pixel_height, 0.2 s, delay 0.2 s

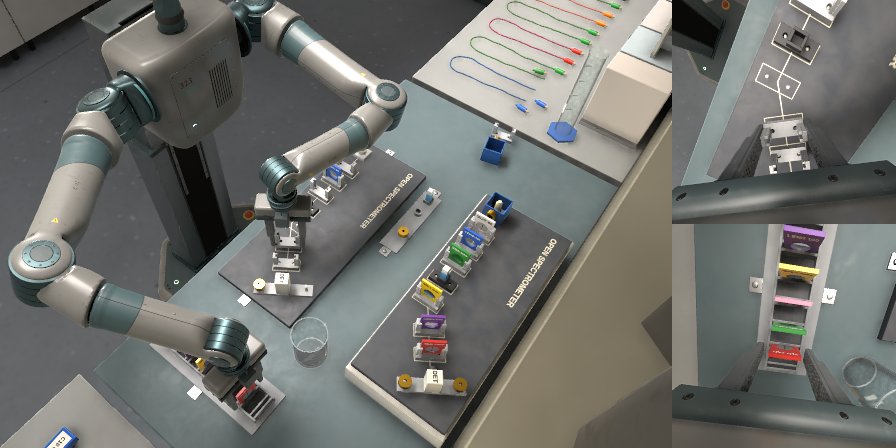R -193 1198 396, 0 100 0, 62 0 78, 67. L -120 1212 787, 0 100 0, 100 0 -5, 64. Base. Camera 1243, 0 82 57, 100 0 0

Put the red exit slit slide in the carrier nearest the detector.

R244389045 L287241022500500500494 B500500500
